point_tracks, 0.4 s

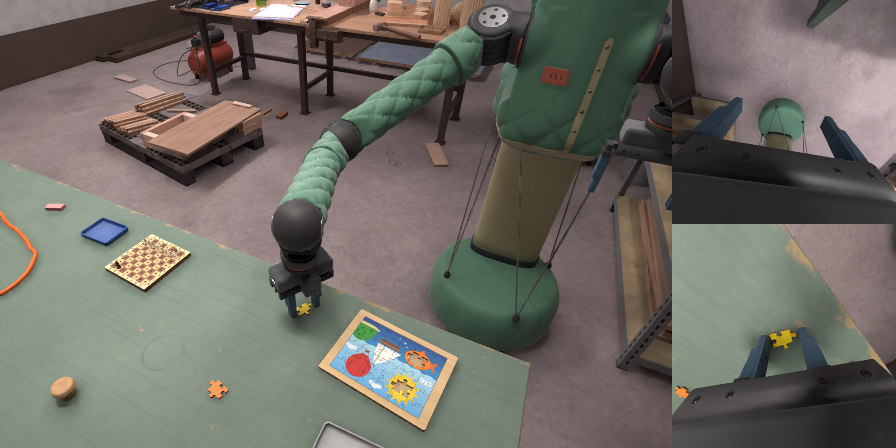R -63 163 787, 0 77 64, 85 -34 41, 41. L 525 -55 702, 0 77 63, -89 -28 35, 110. Camera 637, 0 -77 -63
0: (300.0, 261.9, 0.711)
1: (289.5, 311.1, 0.775)
2: (316.3, 298.4, 0.800)
10: (666.3, 129.5, 0.626)
11: (589.6, 182.8, 0.725)
12: (674.2, 201.6, 0.679)

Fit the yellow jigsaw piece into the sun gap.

0: (299.8, 261.7, 0.711)
1: (290.1, 310.6, 0.776)
2: (315.5, 298.5, 0.799)
10: (666.4, 129.5, 0.626)
11: (589.7, 182.7, 0.725)
12: (674.2, 201.7, 0.679)
